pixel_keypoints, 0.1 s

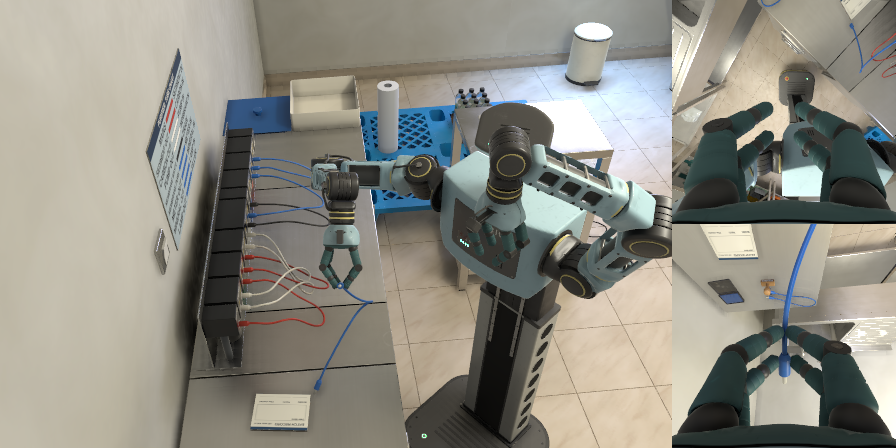R 12 134 1433, -1 100 4, 100 1 -8, 1, tips 19 -8 132, 19 9 132, -19 13 130, -19 -12 130. L 296 48 1162, 6 74 67, -66 -47 58, 22, tips 19 19 131, 19 -19 131, -19 -19 131, -19 19 132. Base. Camera 2325, -6 -74 -67

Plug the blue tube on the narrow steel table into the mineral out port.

R517482461502561450508562449t500516492i500477488m500481492r500519492 L664463500646528501666546498t500500501i500499500 B500500500
